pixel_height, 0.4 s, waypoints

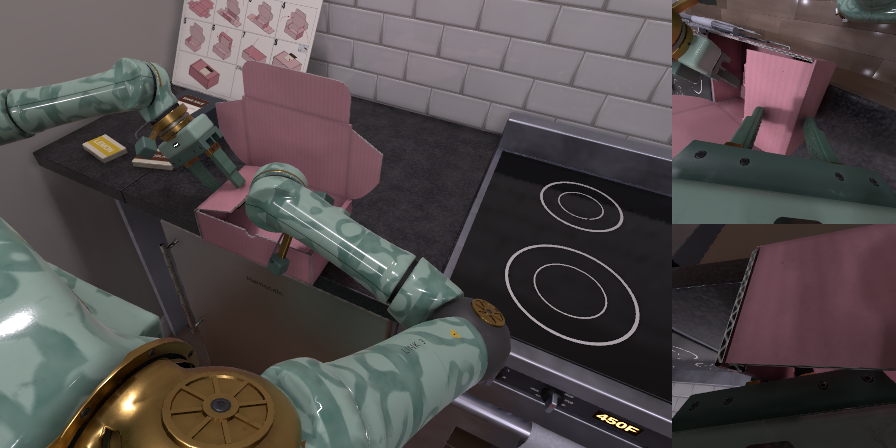R 19 519 521, 41 79 46, -88 21 43, 20. L -183 468 595, 58 79 -20, -71 61 36, 56. Base. Camera 548, 2 68 73, 100 -3 0

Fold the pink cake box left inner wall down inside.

R338237023498502498497 L237193049562484539488 B500500500
